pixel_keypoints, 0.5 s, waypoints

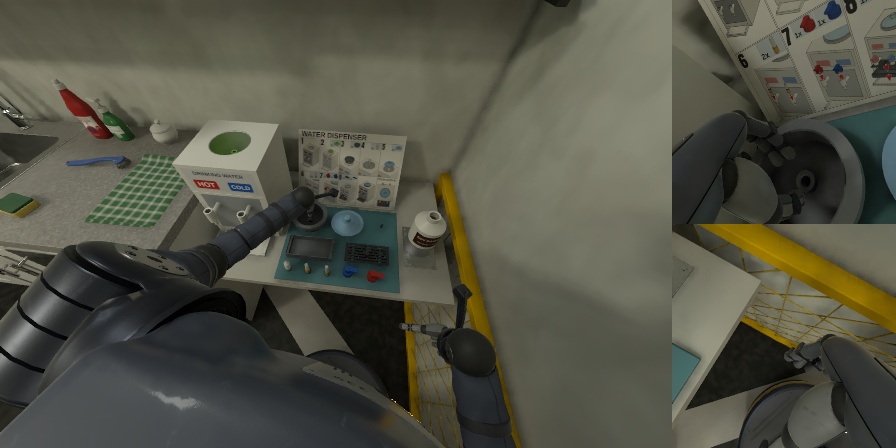R 222 279 592, -49 21 85, 85 34 40, 96, tips 15 -12 123, 21 106 124, 4 106 125, -13 107 122, -28 104 102. L -107 -48 896, 3 58 81, 28 78 -57, 33, tips 15 -23 124, 24 -70 125, 7 -71 125, -10 -40 66, -22 -39 60. Base. Head 28 54. Camera 764, 0 -59 -81

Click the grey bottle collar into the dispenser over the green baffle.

R627671501 L469460538475498531472480537t500500500i500500500m500499500r500500500l500500500 B500500500 E500500
